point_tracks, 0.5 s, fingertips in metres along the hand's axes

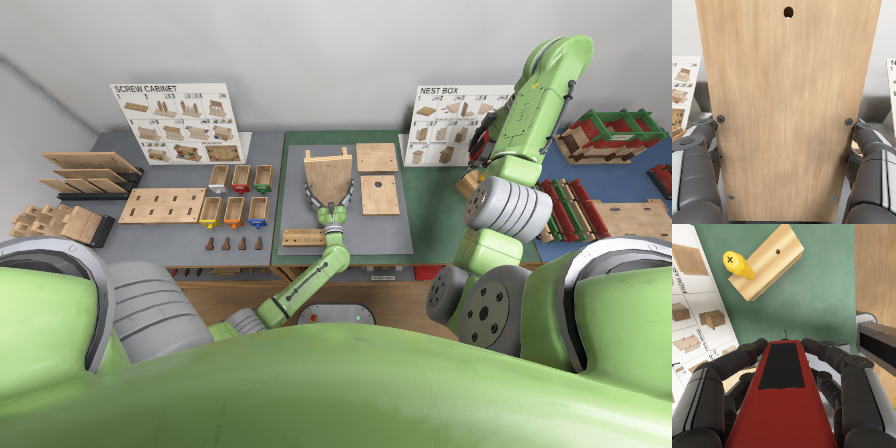R 416 -198 651, 1 41 91, -18 90 -41, 34, tips 19 -24 146, 18 26 145, -18 27 146, -18 -23 145. L -23 -128 770, -10 -90 43, 100 -9 4, 126, tips 18 76 144, 18 -74 145, -18 -74 145, -18 76 144. Base. Head 0 65. Camera 788, 0 -42 -91
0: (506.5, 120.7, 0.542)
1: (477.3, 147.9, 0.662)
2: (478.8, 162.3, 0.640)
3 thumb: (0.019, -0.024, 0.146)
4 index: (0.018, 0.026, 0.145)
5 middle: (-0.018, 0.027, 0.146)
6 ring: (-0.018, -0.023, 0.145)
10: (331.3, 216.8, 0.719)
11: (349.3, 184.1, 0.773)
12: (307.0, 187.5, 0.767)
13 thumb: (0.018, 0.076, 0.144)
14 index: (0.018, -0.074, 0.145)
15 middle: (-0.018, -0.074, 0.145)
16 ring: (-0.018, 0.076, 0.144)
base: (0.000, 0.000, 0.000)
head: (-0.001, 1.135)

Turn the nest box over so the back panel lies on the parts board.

0: (506.9, 120.5, 0.540)
1: (477.8, 149.7, 0.657)
2: (478.8, 160.1, 0.641)
3 thumb: (0.019, 0.016, 0.123)
4 index: (0.018, -0.027, 0.111)
5 middle: (-0.018, -0.027, 0.111)
6 ring: (-0.018, 0.027, 0.112)
10: (331.1, 217.8, 0.723)
11: (348.1, 184.7, 0.773)
12: (307.7, 188.0, 0.768)
13 thumb: (0.019, 0.029, 0.150)
14 index: (0.018, -0.001, 0.143)
15 middle: (-0.018, -0.002, 0.143)
16 ring: (-0.018, 0.002, 0.144)
